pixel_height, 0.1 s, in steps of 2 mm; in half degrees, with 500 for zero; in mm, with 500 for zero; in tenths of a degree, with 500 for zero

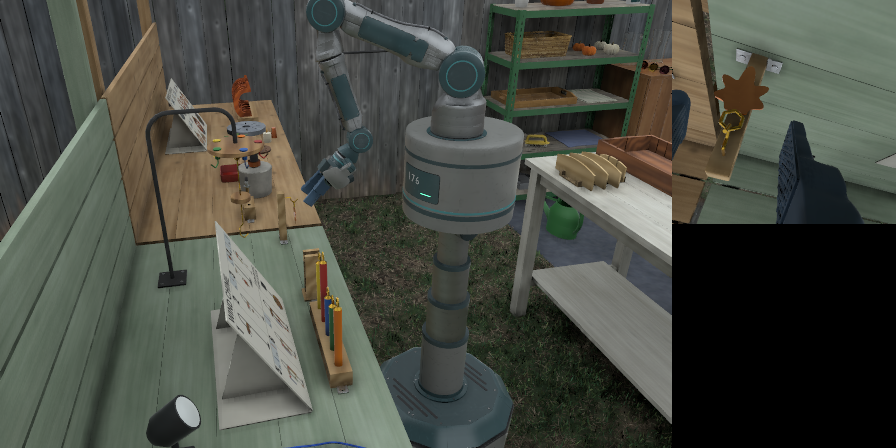R -96 723 1593, -64 75 -15, 22 -1 -98, 66. Base. Camera 1676, -1 45 89, 100 2 0

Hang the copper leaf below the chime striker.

R311203467501501498500 B500500500
